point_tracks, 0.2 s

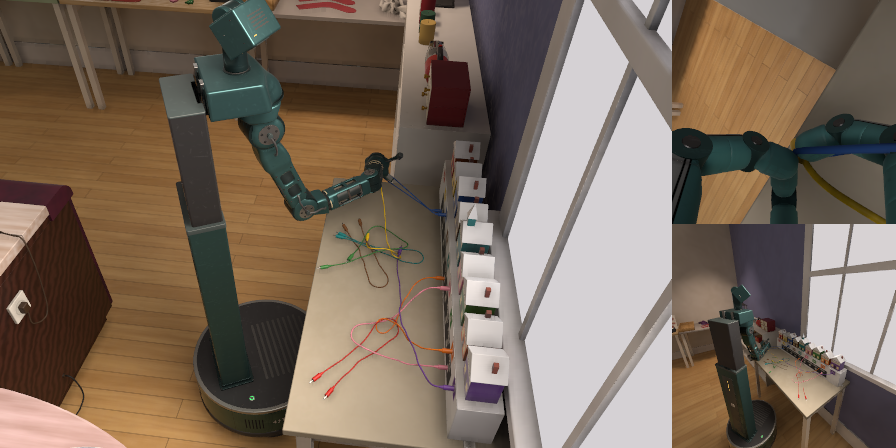R 165 -200 2065, 15 7 99, -13 99 -5, 2, tips 0 0 128, 15 9 133, -9 5 138. Base. Camera 1309, 2 -74 -67
0: (375.5, 165.2, 1.946)
1: (378.4, 167.8, 2.065)
2: (377.7, 173.6, 2.064)
3: (0.000, 0.000, 0.128)
4: (0.015, 0.009, 0.133)
5: (-0.009, 0.005, 0.138)
base: (0.000, 0.000, 0.000)

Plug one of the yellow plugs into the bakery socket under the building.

0: (373.0, 163.8, 1.955)
1: (375.0, 166.9, 2.075)
2: (374.4, 172.0, 2.074)
3: (0.000, -0.001, 0.131)
4: (-0.004, -0.003, 0.126)
5: (0.005, -0.003, 0.126)
